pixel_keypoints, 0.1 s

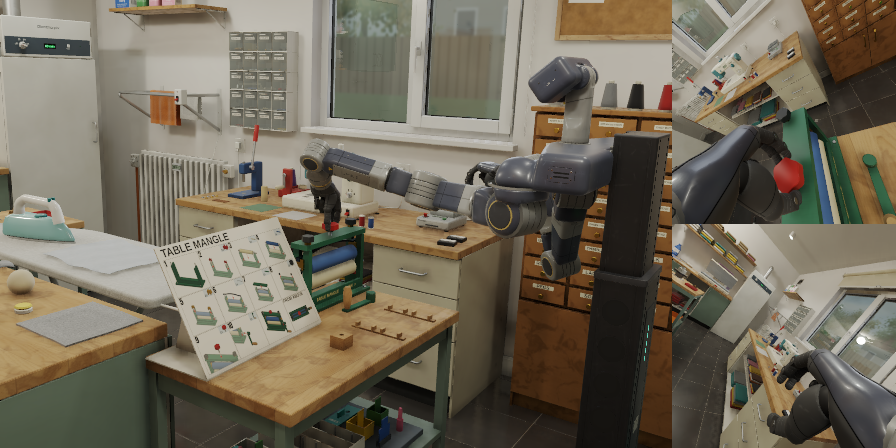R 452 -114 2193, -34 68 65, -44 -73 53, 40, tips 15 19 124, 24 74 125, 6 74 125, -10 41 66, -22 39 59. L -15 0 1906, -2 97 23, -25 21 -94, 42, tips 15 -18 124, 24 -74 125, 6 -75 125, -10 -41 56, -22 -42 51. Base. Camera 644, 3 -97 -22

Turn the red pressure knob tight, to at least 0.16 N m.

R655406500641454501633439499t500500500m500500500r500500500l500500499 L495436501495503498492495503t501503500i500496500m500496500r500500500l501501501 B500500500
